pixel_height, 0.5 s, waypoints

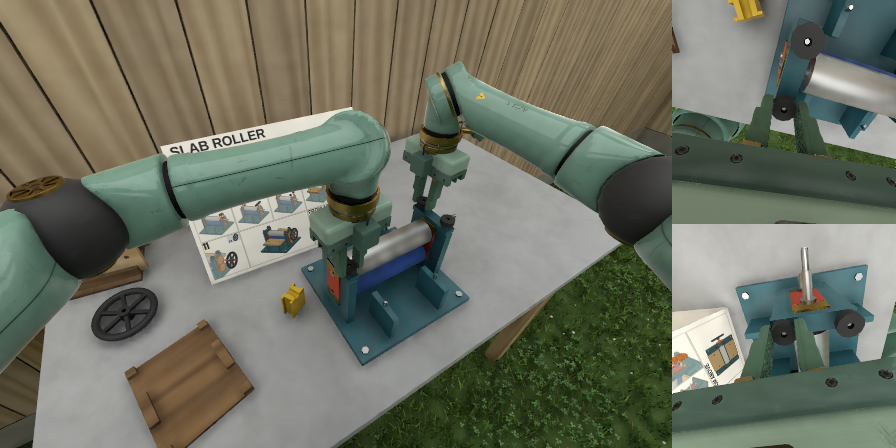R 178 391 489, 0 100 0, 56 0 -83, 24. L 21 389 321, 0 100 0, 83 0 56, 24. Base. Head -6 43. Camera 563, 0 68 73, 100 0 0

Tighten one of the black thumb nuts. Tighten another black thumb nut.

R423199172500630500476 L348264174500630500476 B500500500
